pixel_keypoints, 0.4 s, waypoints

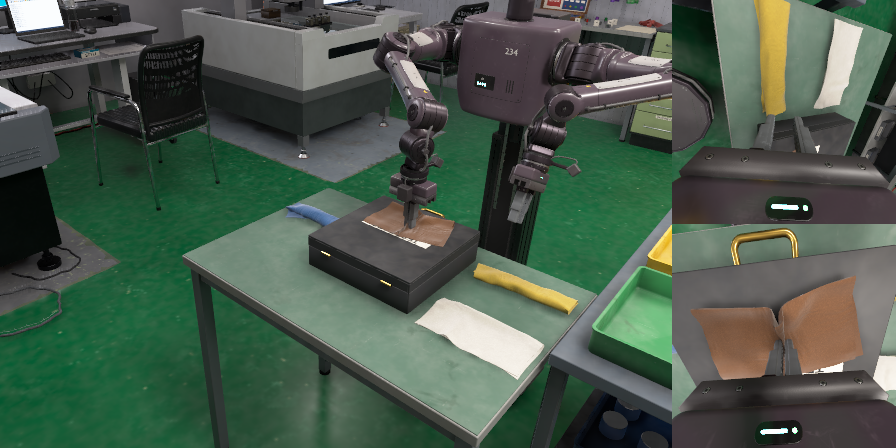R 189 -4 1446, -1 88 48, 73 34 -59, 3. L 430 -16 1353, -30 94 17, -61 -5 -79, 26. Base. Camera 797, 1 -88 -48

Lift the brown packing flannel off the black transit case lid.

R579361458573429459578432462 L695417500 B500500500
